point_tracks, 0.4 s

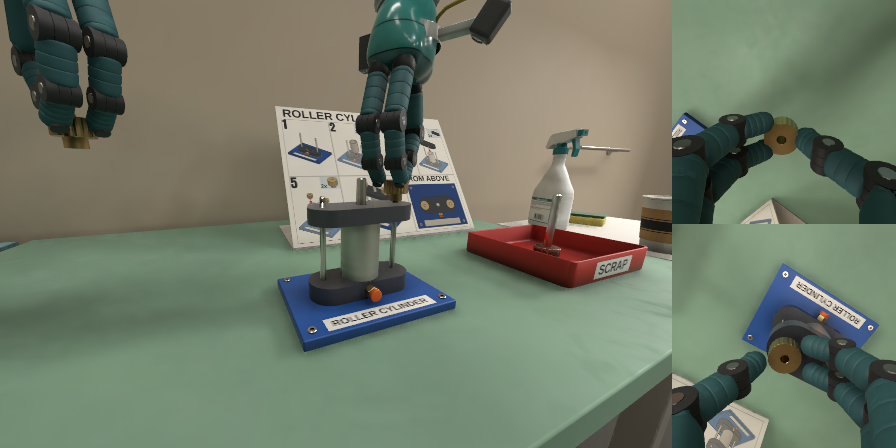R 65 -57 260, 0 97 22, -56 19 -81, 25, tips 0 -22 146, 12 20 146, -12 21 147. L -200 -83 183, -1 98 21, -88 -10 46, 14, tips 0 16 145, 12 -15 146, -12 -15 146. Base. Head 1 13. Camera 140, 0 -98 -22
0: (403.5, 40.0, 0.233)
1: (403.0, 169.0, 0.278)
2: (387.9, 169.3, 0.241)
3: (0.000, -0.022, 0.146)
4: (0.012, 0.020, 0.146)
5: (-0.012, 0.021, 0.147)
10: (26.1, -87.3, 0.158)
11: (59.9, 114.7, 0.191)
12: (77.5, 110.0, 0.175)
13: (0.000, 0.016, 0.145)
14: (0.012, -0.015, 0.146)
15: (-0.012, -0.015, 0.146)
base: (0.000, 0.000, 0.000)
head: (0.024, 0.223)

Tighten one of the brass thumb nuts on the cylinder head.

0: (403.9, 41.4, 0.233)
1: (385.4, 169.9, 0.281)
2: (409.4, 170.7, 0.239)
4: (0.012, 0.020, 0.147)
10: (26.6, -86.9, 0.158)
11: (63.3, 113.8, 0.188)
12: (73.8, 111.0, 0.179)
13: (0.000, -0.003, 0.136)
14: (0.012, -0.002, 0.141)
15: (-0.012, 0.003, 0.138)
